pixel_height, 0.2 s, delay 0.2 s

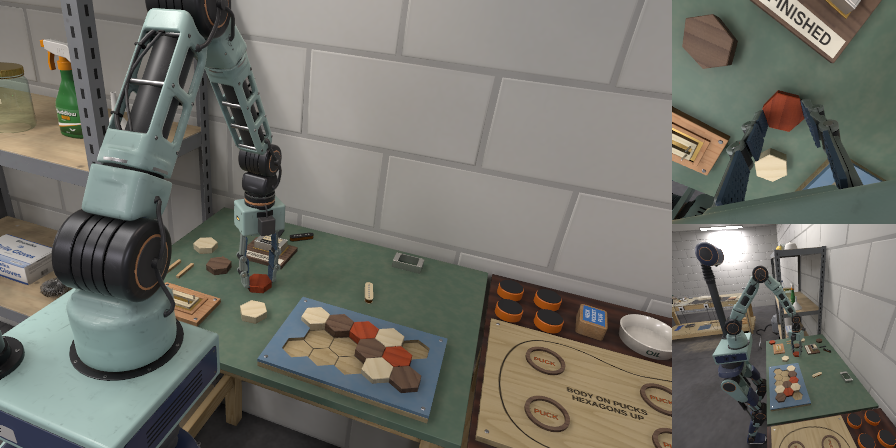R -125 634 927, 0 100 -1, 88 1 48, 51. Base. Camera 657, 4 47 88, 100 -8 0

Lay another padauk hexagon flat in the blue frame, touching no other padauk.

R268267063500516500490 B500500500
